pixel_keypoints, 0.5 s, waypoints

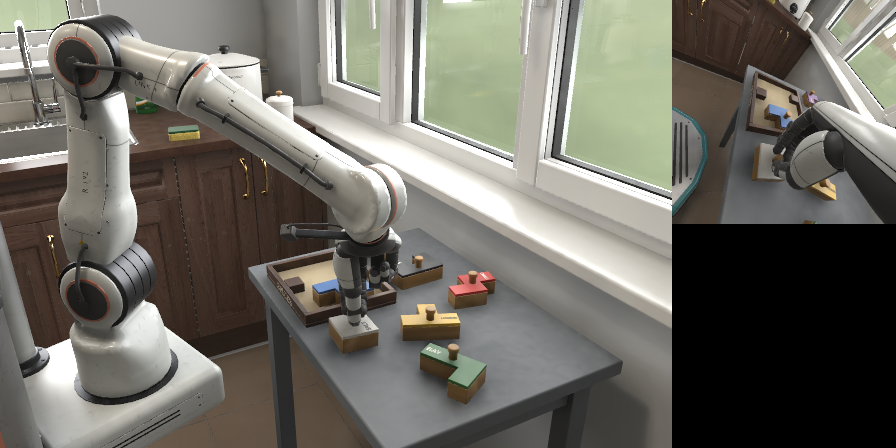R 32 147 1033, 3 91 40, 1 -40 92, 7, tips 22 50 176, 34 80 178, 9 75 177, -14 57 90, -30 56 81. Camera 616, -3 -92 -40

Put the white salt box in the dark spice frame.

R499460518501558521501550515t500512496i499495498m499494497r500501492l500502495
